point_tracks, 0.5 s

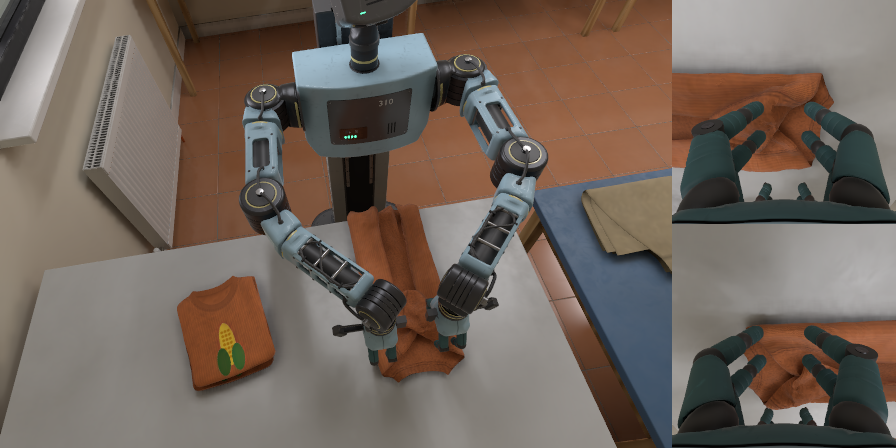R 91 255 872, 6 53 85, -15 -84 53, 41, tips 19 -29 131, 19 29 131, -19 29 131, -19 -29 131. L 234 229 875, 7 53 84, 14 83 -54, 41, tips 18 29 131, 19 -29 131, -19 -29 131, -19 29 131. Base. Camera 1753, -6 -53 -84
0: (378.3, 322.5, 0.770)
1: (379.7, 354.0, 0.855)
2: (374.1, 326.1, 0.888)
3: (0.019, -0.029, 0.131)
4: (0.019, 0.029, 0.131)
5: (-0.019, 0.029, 0.131)
6: (-0.019, -0.029, 0.131)
10: (451.2, 308.1, 0.774)
11: (445.7, 341.4, 0.859)
12: (437.6, 314.3, 0.892)
13: (0.018, 0.029, 0.131)
14: (0.019, -0.029, 0.131)
15: (-0.019, -0.029, 0.131)
16: (-0.019, 0.029, 0.131)
base: (0.000, 0.000, 0.000)

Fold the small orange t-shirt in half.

0: (379.3, 324.4, 0.770)
1: (380.5, 355.5, 0.855)
2: (374.8, 327.7, 0.888)
4: (0.019, 0.030, 0.131)
6: (-0.019, -0.028, 0.131)
10: (452.1, 310.1, 0.774)
11: (446.5, 343.1, 0.859)
12: (438.4, 315.7, 0.892)
base: (0.063, 0.022, 0.000)
